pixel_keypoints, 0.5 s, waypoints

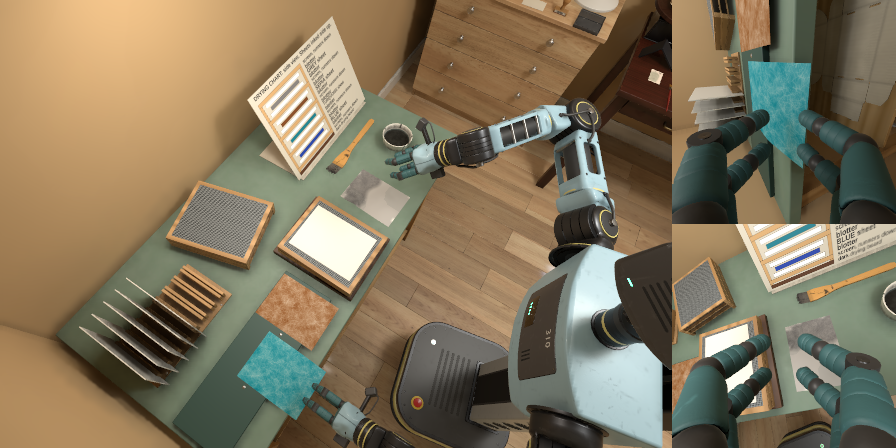R 156 -151 984, -63 6 77, 67 -46 58, 24, tips 18 -20 131, 19 20 131, -19 20 131, -19 -20 131. L -47 414 913, -75 -24 61, 35 64 69, 26, tips 18 21 131, 19 -21 131, -19 -21 131, -19 21 131. Base. Camera 1853, 4 -45 -89

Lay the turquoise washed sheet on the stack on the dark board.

R598397500554416498565405502t500500500i500500500m500500499r500500500 L510791546474754538468745531t500501500i500499499m500499500 B500500500
